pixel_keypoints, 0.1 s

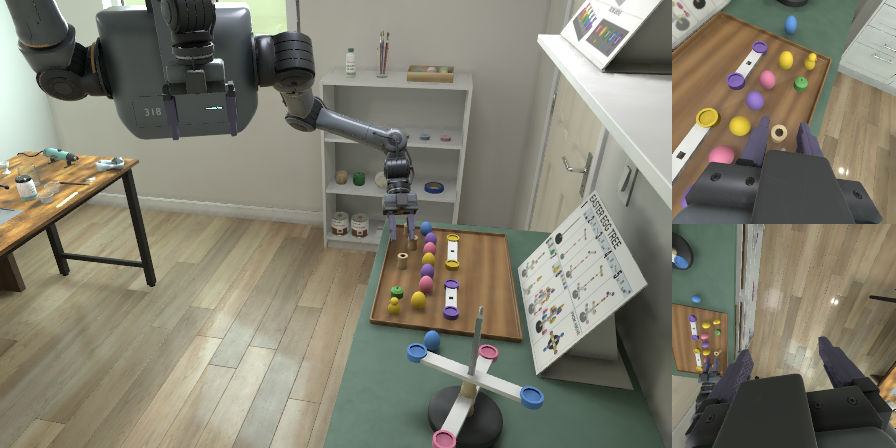R -244 -175 939, 1 88 48, -99 9 -14, 94. L 187 36 1421, 4 95 -30, -100 3 -4, 41. Base. Camera 816, -1 -88 -48

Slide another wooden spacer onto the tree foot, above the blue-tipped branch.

L562459500 B500500500
